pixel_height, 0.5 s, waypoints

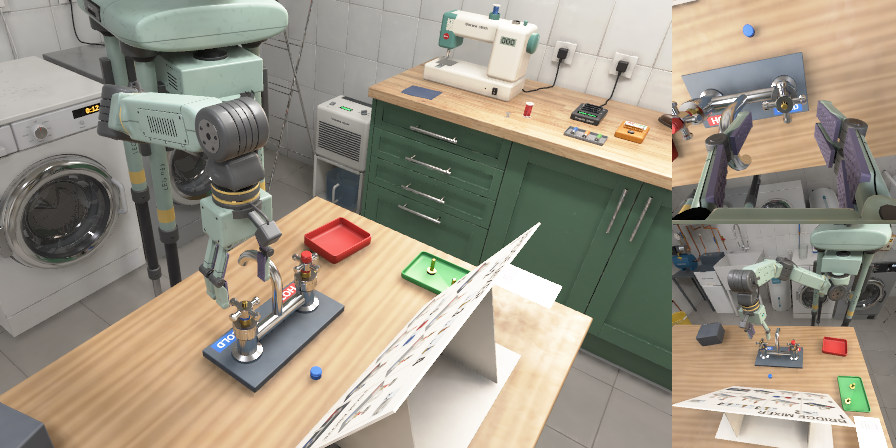R -113 516 593, 0 100 -1, -73 -1 -68, 70. Base. Camera 681, 3 56 83, 100 -6 0

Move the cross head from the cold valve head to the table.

R242300125500501501500 B500500500
